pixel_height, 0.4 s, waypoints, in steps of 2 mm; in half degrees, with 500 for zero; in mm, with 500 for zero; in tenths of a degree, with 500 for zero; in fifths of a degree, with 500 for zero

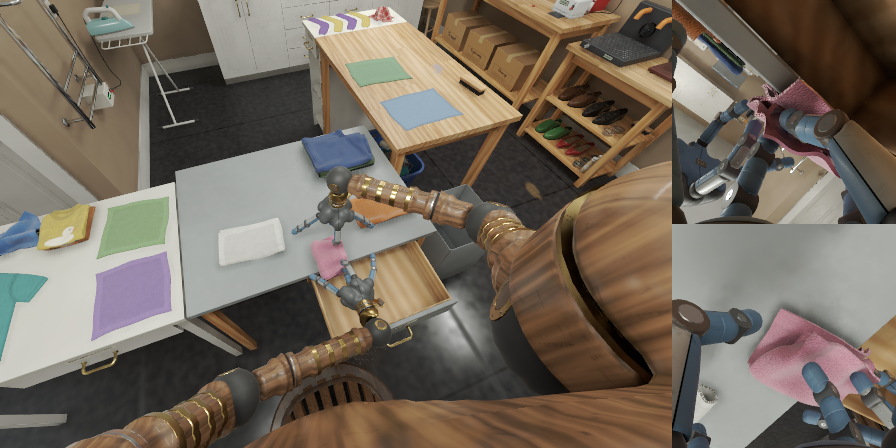R -11 896 567, -8 100 0, 14 1 -99, 62, tips 0 -41 179, 146 0 157, 0 40 179, -146 0 157. L 30 944 441, -32 30 90, 10 95 -29, 2, tips 0 8 179, 116 0 177, -1 -14 181, -122 0 175. Base. Head -20 56. Camera 1766, 0 83 56, 100 0 0

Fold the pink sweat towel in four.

R332230435500500500501t500501499i500500501m500500500r500500500 L344265414500500500498t500467474i500500500m501551457r494500496 B500500500 E501500
